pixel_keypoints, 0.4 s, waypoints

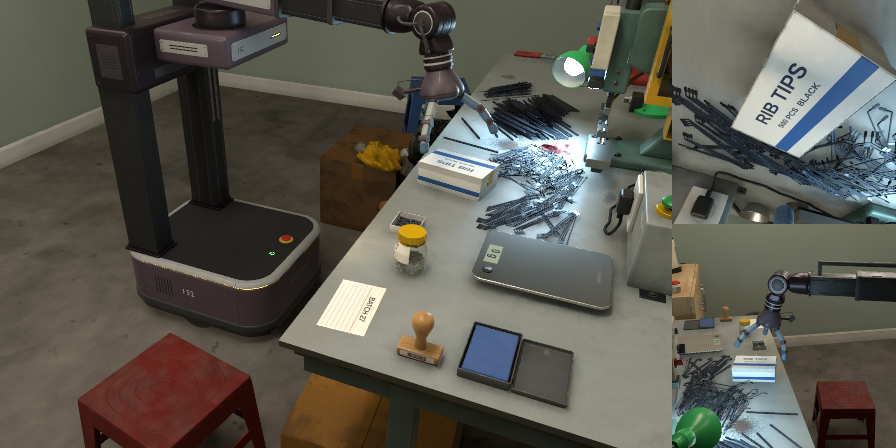R 241 -183 1261, 18 93 32, 61 -36 71, 142, tips 0 -97 137, 84 49 136, -84 48 137. Camera 1302, 1 -86 -50

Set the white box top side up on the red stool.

R620286512609384514643353512t500500500i500500500m500500500
